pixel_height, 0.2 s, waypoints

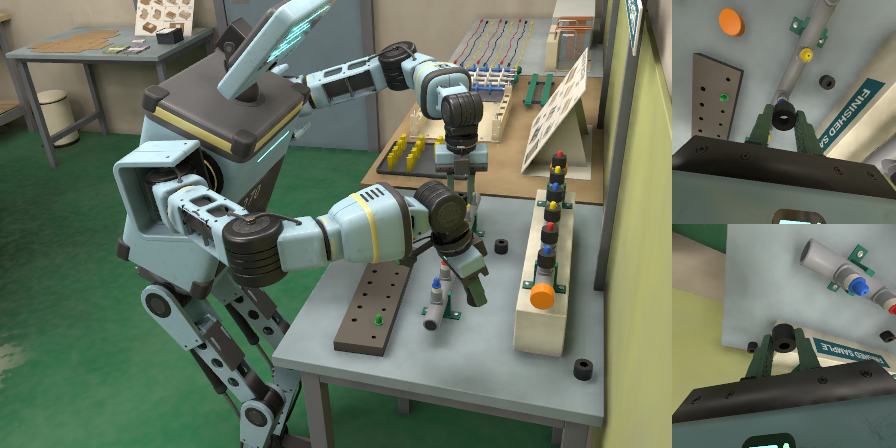R 198 714 963, 33 94 9, -29 1 96, 30. L 226 690 1296, 0 100 0, 99 0 -13, 30. Base. Camera 855, -4 49 87, 100 8 0

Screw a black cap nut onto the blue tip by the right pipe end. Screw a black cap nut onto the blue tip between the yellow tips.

R454274160500483501490 L459196166500498500490
